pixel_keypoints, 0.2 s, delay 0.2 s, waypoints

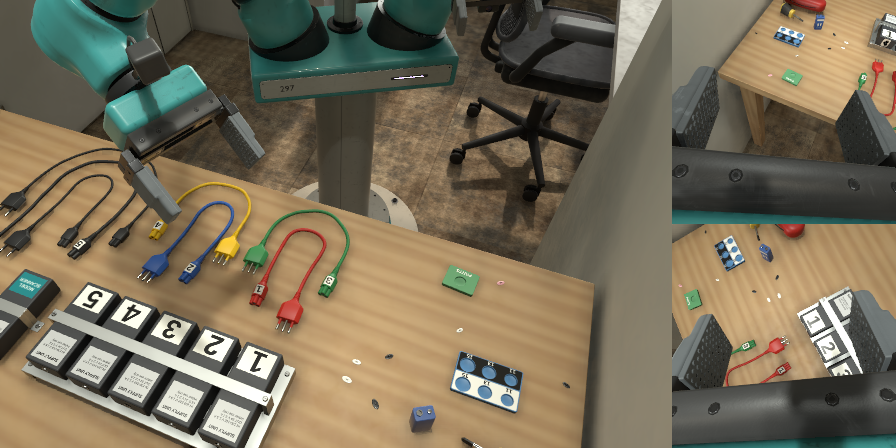R -125 -44 510, 59 80 11, -67 56 -48, 94. L 237 -301 750, 0 92 -38, -99 4 9, 94. Camera 686, 0 -64 -77

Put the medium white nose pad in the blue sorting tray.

R412412528515505548443606551 L650121500621197500700188500
